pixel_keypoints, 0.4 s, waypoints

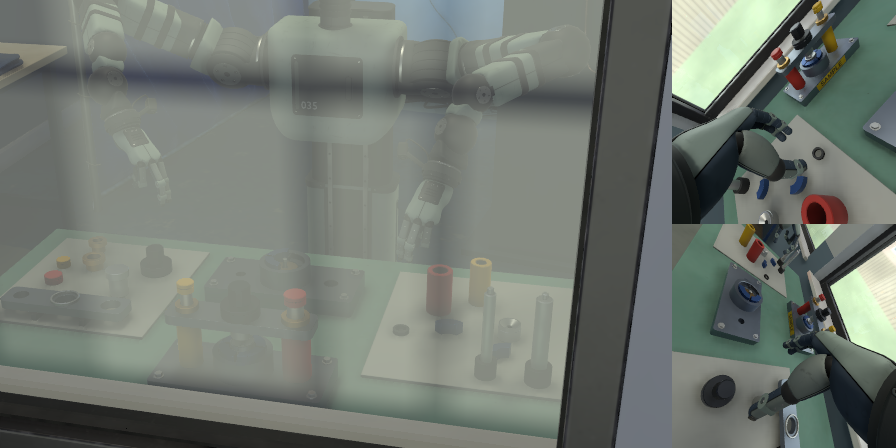R -335 -60 1750, 1 91 42, 65 32 -69, 81, tips 13 -11 103, 20 89 104, 5 90 105, -8 34 55. L 124 40 1596, -15 88 46, 37 -38 85, 38, tips 12 -14 104, 20 -64 106, 6 -65 106, -8 -34 55. Base. Camera 844, -1 -91 -42

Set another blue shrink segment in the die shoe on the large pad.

R309355500t500500500i500500500r500500500 L630491498615573499609599495t500499500i500501500m500501500r500500500 B500500500
